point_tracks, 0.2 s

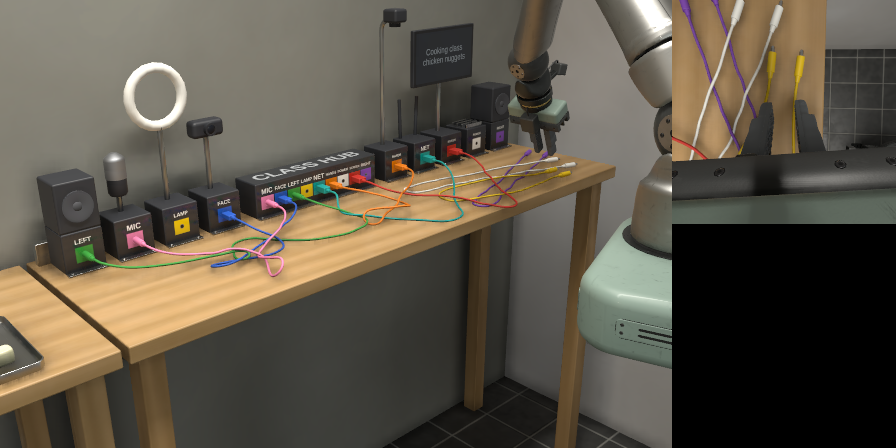R 442 -162 1599, 33 68 65, 72 27 -64, 20. Camera 497, -3 -94 -35
0: (535.4, 101.8, 1.520)
1: (535.6, 144.6, 1.611)
2: (552.6, 148.4, 1.586)

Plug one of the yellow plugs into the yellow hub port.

0: (545.5, 104.3, 1.547)
1: (549.5, 147.2, 1.633)
2: (565.4, 151.0, 1.604)
